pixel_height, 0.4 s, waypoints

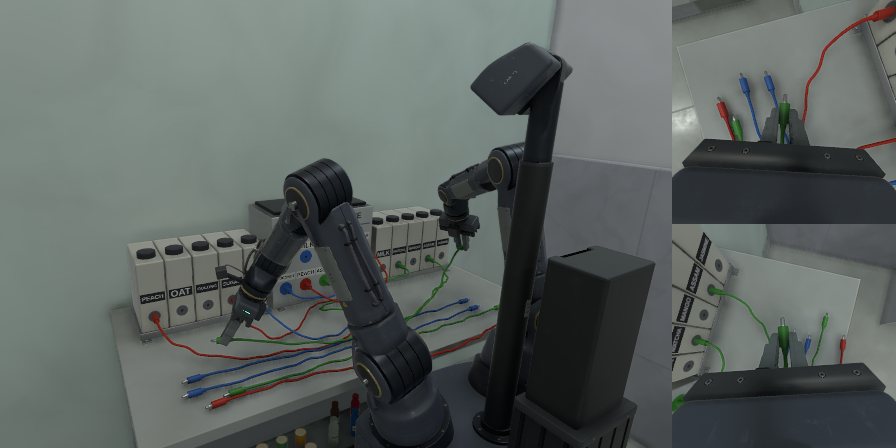R 413 430 1300, 32 86 39, 77 0 -64, 14. L -244 540 901, -49 87 -7, -15 0 99, 14. Base. Camera 632, 1 27 96, 100 -3 0

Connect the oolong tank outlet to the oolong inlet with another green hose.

R425247204499448500486 L223316129500550500486 B500500500
